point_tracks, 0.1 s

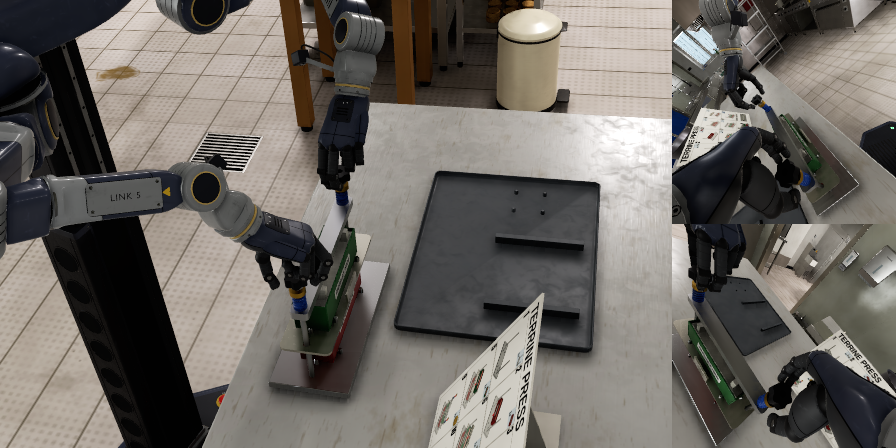R -63 81 1334, 8 77 63, 98 -16 6, 44, tips 15 17 125, 24 76 125, 7 76 125, -10 40 64, -22 39 58. L 6 -89 1528, 10 76 64, 34 -63 70, 44, tips 15 -17 124, 24 -76 125, 6 -76 126, -10 -41 64, -21 -39 59. Base. Camera 1151, -10 -76 -64
0: (283.6, 215.2, 1.258)
1: (272.1, 280.2, 1.332)
2: (314.2, 273.1, 1.336)
3: (0.015, 0.017, 0.125)
4: (0.024, 0.076, 0.125)
5: (0.007, 0.076, 0.125)
6: (-0.010, 0.040, 0.064)
7: (-0.022, 0.039, 0.058)
10: (331.6, 113.2, 1.451)
11: (344.9, 161.0, 1.550)
12: (332.4, 182.7, 1.506)
13: (0.015, -0.017, 0.124)
14: (0.024, -0.076, 0.125)
15: (0.006, -0.076, 0.126)
16: (-0.010, -0.041, 0.064)
17: (-0.021, -0.039, 0.059)
base: (0.000, 0.000, 0.000)

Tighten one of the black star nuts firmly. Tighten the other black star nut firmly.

0: (283.2, 215.5, 1.257)
1: (273.9, 284.0, 1.325)
2: (313.4, 269.9, 1.341)
6: (-0.010, 0.040, 0.065)
7: (-0.021, 0.039, 0.058)
10: (332.0, 112.9, 1.451)
11: (340.9, 160.3, 1.552)
12: (337.1, 182.7, 1.504)
13: (0.015, -0.018, 0.124)
15: (0.006, -0.077, 0.125)
16: (-0.010, -0.041, 0.066)
